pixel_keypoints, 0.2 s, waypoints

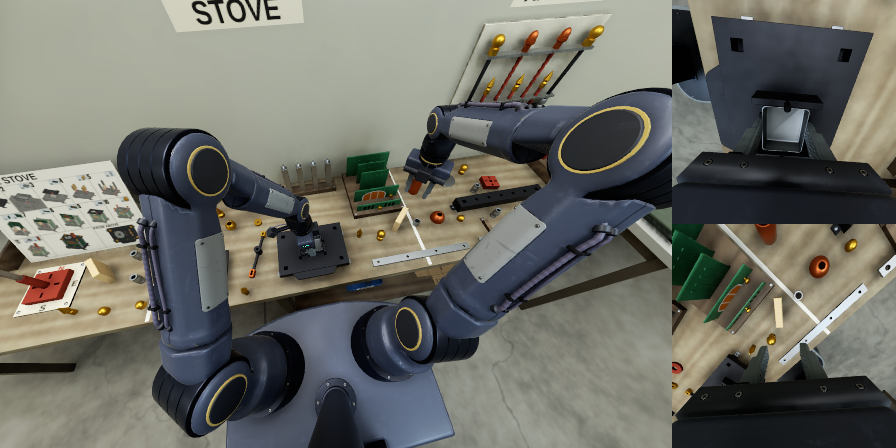R 242 -100 672, 0 53 85, 86 43 -27, 44. L -85 71 771, 12 51 85, -20 -83 52, 58. Base. Camera 756, 0 -53 -85

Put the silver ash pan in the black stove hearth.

R594403500 L466504501473512506476547495 B500500500
